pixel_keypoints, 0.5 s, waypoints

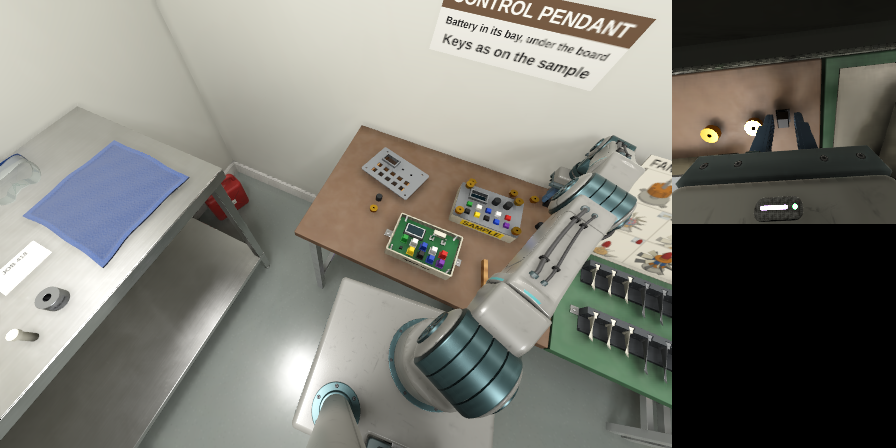R 718 -80 903, 0 47 88, 89 40 -22, 27. Base. Camera 785, 0 -47 -88

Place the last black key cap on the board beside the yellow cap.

R739431506707462504717467507 B500500500
